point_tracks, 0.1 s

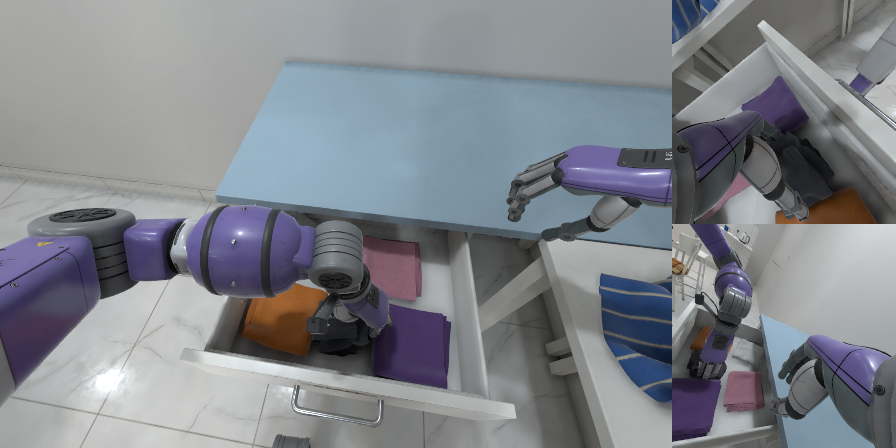R 256 -3 365, -14 48 86, -77 -60 22, 30, tips 15 24 124, 21 69 125, 4 70 125, -12 70 121. L 22 183 529, -37 49 79, -92 -34 -22, 96, tips 15 9 124, 21 -102 125, 4 -102 126, -13 -103 122. Base. Head 9 54. Camera 1267, 0 -58 -81
0: (631.2, 156.9, 0.261)
1: (552.4, 232.8, 0.359)
2: (516.6, 209.4, 0.370)
3: (0.015, 0.024, 0.124)
4: (0.021, 0.069, 0.125)
5: (0.004, 0.070, 0.125)
6: (-0.012, 0.070, 0.121)
10: (378.3, 304.2, 0.435)
11: (317.9, 313.1, 0.516)
12: (374.1, 329.1, 0.542)
13: (0.015, 0.009, 0.124)
14: (0.021, -0.102, 0.125)
15: (0.004, -0.102, 0.126)
16: (-0.013, -0.103, 0.122)
base: (0.000, 0.000, 0.000)
head: (0.151, 0.948)

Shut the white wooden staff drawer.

0: (631.1, 156.9, 0.261)
1: (552.4, 232.9, 0.359)
2: (516.6, 209.4, 0.370)
5: (0.004, 0.070, 0.126)
6: (-0.013, 0.069, 0.122)
10: (378.5, 299.4, 0.421)
11: (318.7, 310.6, 0.505)
12: (377.6, 326.5, 0.527)
14: (0.021, -0.103, 0.125)
16: (-0.012, -0.103, 0.122)
